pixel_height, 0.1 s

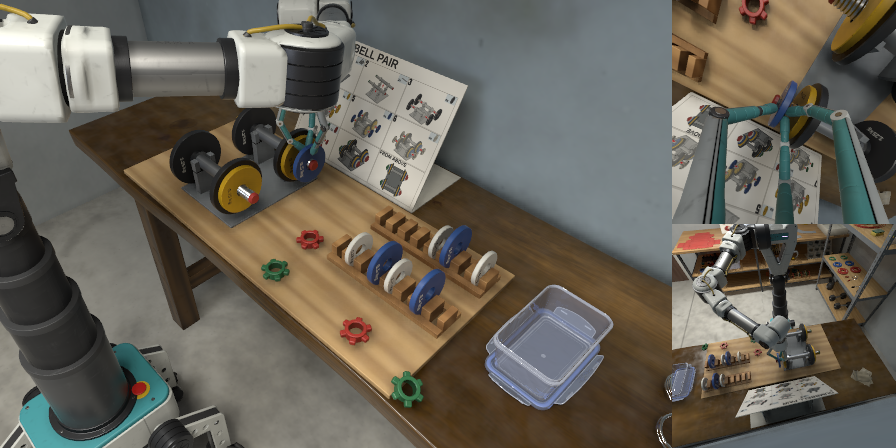R -65 664 1012, 2 100 -2, -69 3 72, 12, tips 0 -18 199, 7 5 197, -8 6 197. Base. Camera 797, 0 66 75, 100 0 0

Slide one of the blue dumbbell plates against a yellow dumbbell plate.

R305138152500500501516t500494501i511509502m489507502 B500500500
